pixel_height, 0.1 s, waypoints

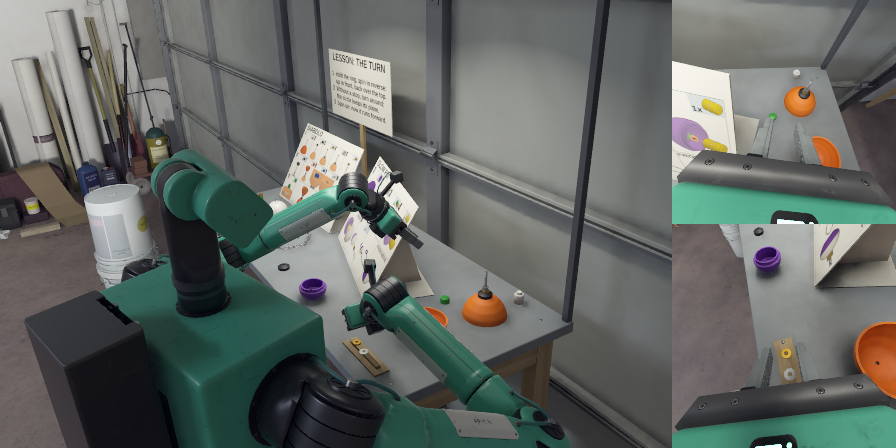R 2 786 1148, -26 70 66, 93 0 37, 34. L 149 660 1302, 69 71 15, 21 0 -98, 30. Base. Camera 871, -3 42 91, 100 7 0

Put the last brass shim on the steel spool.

R357326070500500500500 L407237215500500500500 B500500500
